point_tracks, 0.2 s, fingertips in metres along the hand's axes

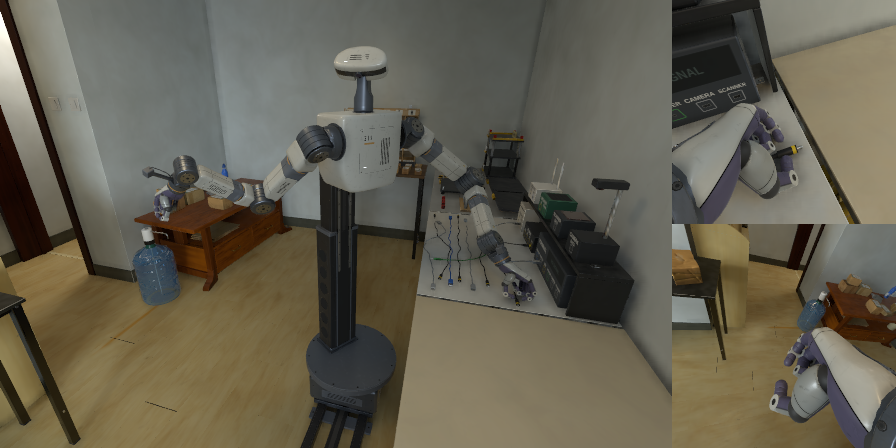R -602 -13 1153, -24 96 15, -69 -28 67, 11, tips 17 28 106, 17 66 108, 7 43 74, -10 40 66, -21 39 59. L 635 270 1178, -14 99 -7, -95 -11 28, 11, tips 17 -28 106, 17 -65 108, 6 -43 74, -10 -40 66, -21 -39 60. Base. Camera 719, -1 -92 -39
0: (164.8, 185.1, 1.135)
1: (160.8, 220.6, 1.143)
2: (157.7, 218.1, 1.164)
3 thumb: (0.017, 0.028, 0.106)
4 index: (0.017, 0.066, 0.108)
5 middle: (0.007, 0.043, 0.074)
6 ring: (-0.010, 0.040, 0.066)
7 little: (-0.021, 0.039, 0.059)
10: (519.9, 266.0, 1.187)
11: (511.7, 299.5, 1.183)
12: (521.4, 301.0, 1.174)
13 thumb: (0.017, -0.028, 0.106)
14 index: (0.017, -0.065, 0.108)
15 middle: (0.006, -0.043, 0.074)
16 ring: (-0.010, -0.040, 0.066)
17 little: (-0.021, -0.039, 0.060)
base: (0.000, 0.000, 0.000)

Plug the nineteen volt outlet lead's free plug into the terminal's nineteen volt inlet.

4 index: (0.018, 0.066, 0.108)
6 ring: (-0.010, 0.041, 0.066)
10: (519.5, 268.8, 1.191)
11: (511.4, 302.2, 1.186)
12: (521.2, 303.7, 1.177)
14 index: (0.018, -0.066, 0.108)
15 middle: (0.006, -0.043, 0.075)
